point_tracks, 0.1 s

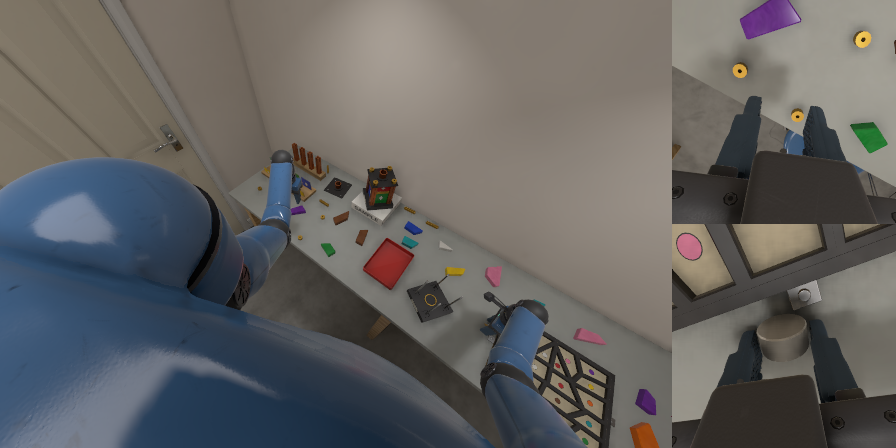R 580 389 851, 0 56 83, -75 55 -37, 43. L -189 -111 991, 2 52 86, 96 23 -16, 38. Base. Camera 945, 0 -56 -83
0: (507.9, 318.9, 0.751)
1: (491.7, 319.5, 0.863)
2: (483.5, 331.4, 0.839)
10: (286.9, 179.4, 0.888)
11: (298.5, 199.4, 0.986)
12: (286.2, 196.5, 0.995)
base: (0.000, 0.000, 0.000)

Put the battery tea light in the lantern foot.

0: (507.9, 319.0, 0.752)
1: (491.5, 319.8, 0.862)
2: (483.6, 331.2, 0.840)
10: (286.9, 179.4, 0.888)
11: (298.5, 199.4, 0.986)
12: (286.2, 196.5, 0.996)
